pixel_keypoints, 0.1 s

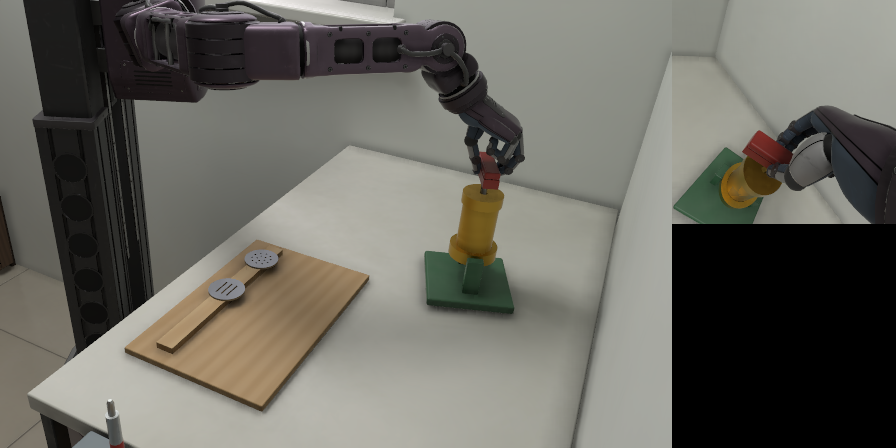R 219 -81 906, -2 82 57, 100 7 -7, 15, tips 13 24 104, 20 52 105, 6 52 103, -9 36 47, -19 35 42. Base. Camera 569, 6 -87 -49

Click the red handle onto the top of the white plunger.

R664317510641430508655433509t506540477i496478490m499482491r500500501l500500500 B500500500
